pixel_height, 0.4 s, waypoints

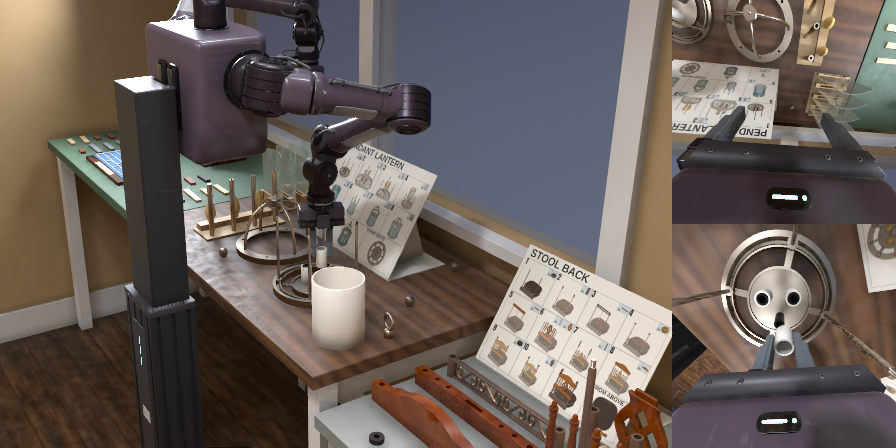R -36 871 1937, 1 100 0, 99 -1 17, 26. L -80 621 2394, 0 100 0, -54 0 84, 110. Base. Camera 990, 0 38 92, 100 0 0

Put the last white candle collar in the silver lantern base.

R316252111500499501474 L307105368500500500500 B500500500
